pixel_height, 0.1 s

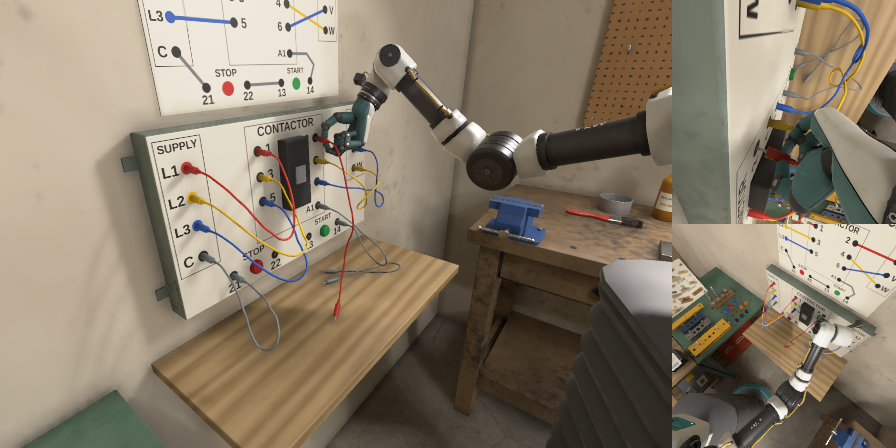R -36 170 852, -89 27 -38, 22 96 16, 1, tips 18 35 106, 19 56 108, 6 45 63, -10 43 56, -22 42 50. Base. Camera 549, -1 41 91, 100 2 0

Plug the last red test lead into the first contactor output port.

R321142378500500500499t503514493i503486491m500500501r500500500l501499501 B500500500
